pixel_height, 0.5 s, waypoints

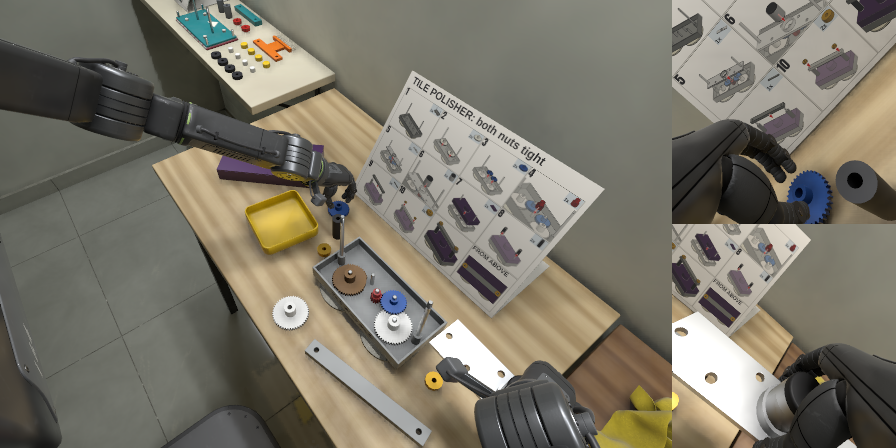R 220 528 138, -2 100 2, 80 1 60, 50, tips 13 8 105, 19 71 105, 5 71 105, -8 36 47, -18 35 42. L 9 679 601, 0 100 5, -83 3 -56, 26, tips 13 -20 104, 20 -59 105, 6 -59 106, -8 -35 50, -19 -35 45. Base. Camera 724, 0 79 62, 100 0 0

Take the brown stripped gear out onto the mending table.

R512400198500500500485t502530493i499483498m500484496r500500500l500500501 L346198188513514509510t499505500i500495500m500495500r500501504l501502504 B500500500
